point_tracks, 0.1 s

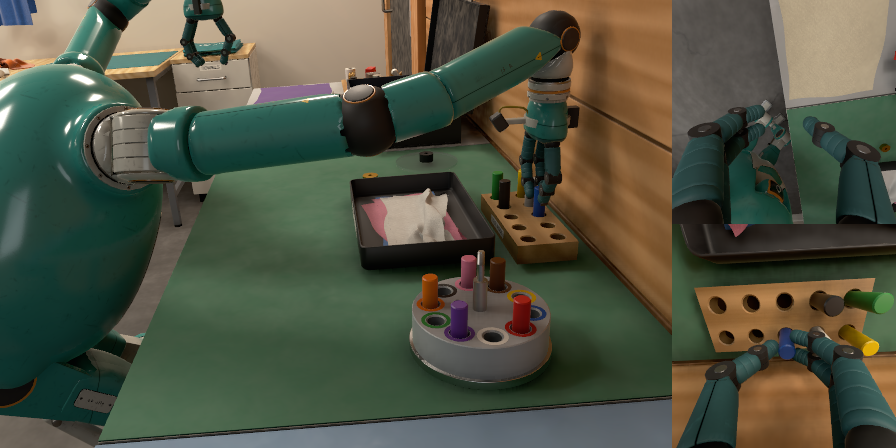R 321 -51 961, 6 91 41, -4 -41 91, 12, tips 0 -14 145, 12 14 146, -12 15 146. L -289 -382 1417, 7 91 41, 98 0 -18, 42, tips 0 30 146, 12 -29 147, -12 -29 146. Base. Camera 433, -7 -91 -40
0: (545.7, 115.5, 0.913)
1: (543.3, 194.4, 0.947)
2: (536.3, 187.1, 0.976)
3: (0.000, -0.014, 0.145)
4: (0.012, 0.014, 0.146)
5: (-0.012, 0.015, 0.146)
10: (201.6, 2.7, 1.368)
11: (222.9, 56.9, 1.411)
12: (197.5, 58.2, 1.423)
13: (0.000, 0.030, 0.146)
14: (0.012, -0.029, 0.147)
15: (-0.012, -0.029, 0.146)
base: (0.000, 0.000, 0.000)

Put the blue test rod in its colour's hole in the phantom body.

0: (545.7, 115.5, 0.913)
1: (542.0, 193.0, 0.952)
2: (537.6, 188.4, 0.971)
3: (0.000, -0.013, 0.146)
4: (0.012, 0.014, 0.147)
5: (-0.012, 0.015, 0.147)
